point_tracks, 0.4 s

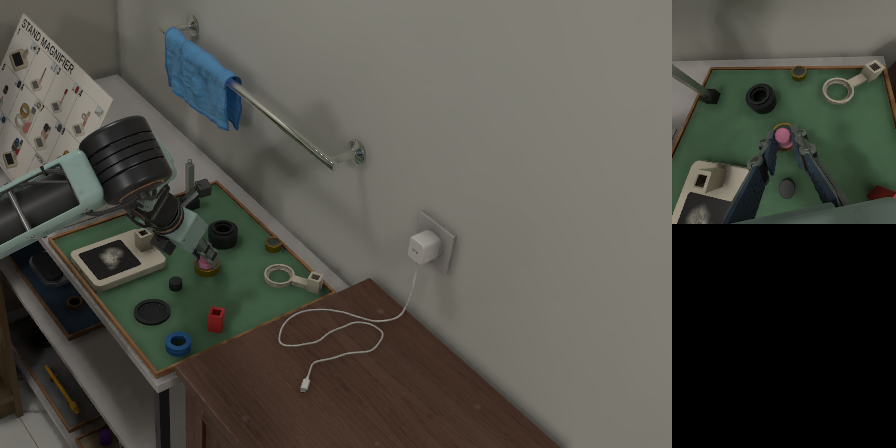R -251 56 1754, 23 37 90, 84 39 -37, 23. Base. Camera 1933, 9 -79 -61
0: (179.6, 229.4, 1.646)
1: (194.6, 247.8, 1.762)
2: (212.2, 256.7, 1.746)
base: (0.000, 0.000, 0.000)

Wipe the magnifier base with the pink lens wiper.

0: (187.4, 229.9, 1.657)
1: (203.2, 249.6, 1.771)
2: (217.5, 256.9, 1.758)
